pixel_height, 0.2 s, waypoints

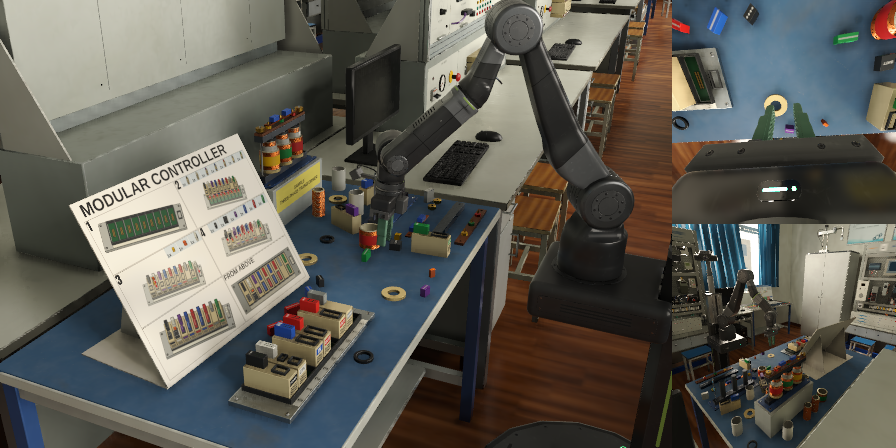R 108 750 1585, -7 100 3, 40 0 92, 26. Base. Camera 886, 0 41 91, 100 1 0

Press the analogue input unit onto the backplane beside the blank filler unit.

R404223126498500496503 B500500500
